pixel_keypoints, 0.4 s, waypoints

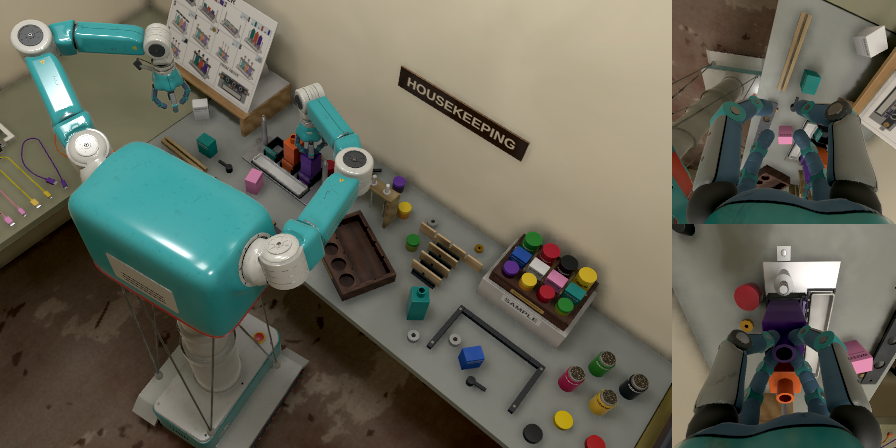R -75 -220 1847, -3 57 82, -100 3 -5, 15, tips 0 -15 123, 15 0 123, 0 14 123, -13 0 122. L -462 -344 1748, -3 57 82, -37 -77 52, 35, tips 0 24 123, 24 0 123, 0 -24 123, -24 0 123. Base. Camera 1545, 4 -56 -83

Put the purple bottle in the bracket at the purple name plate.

R474347500478389500470389500t500499500i500500501m500500501r500500501 L329269500336310499340327502t500500500i500500500m500500500r500500500 B499500500
